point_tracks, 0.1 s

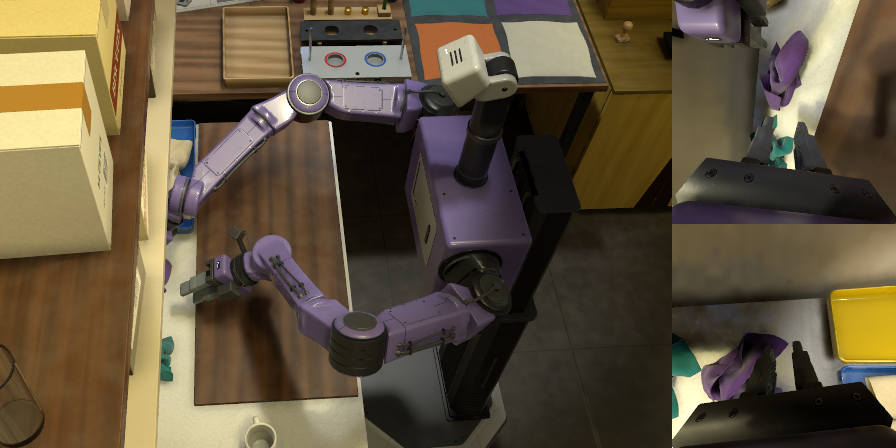R -455 56 1767, -70 54 47, -24 -79 56, 25. L -303 145 1698, -85 36 38, 52 46 72, 31. Base. Camera 1540, 6 -59 -81
0: (160.4, 218.6, 1.711)
1: (129.0, 256.9, 1.755)
2: (126.9, 240.2, 1.780)
10: (236.8, 272.2, 1.653)
11: (198.9, 296.3, 1.717)
12: (183.3, 286.6, 1.680)
base: (0.000, 0.000, 0.000)

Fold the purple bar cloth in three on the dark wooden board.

0: (149.6, 233.1, 1.717)
1: (118.4, 270.3, 1.762)
2: (117.0, 253.3, 1.788)
10: (236.7, 272.2, 1.652)
11: (198.9, 296.4, 1.717)
12: (183.3, 286.7, 1.680)
base: (0.000, 0.000, -0.001)
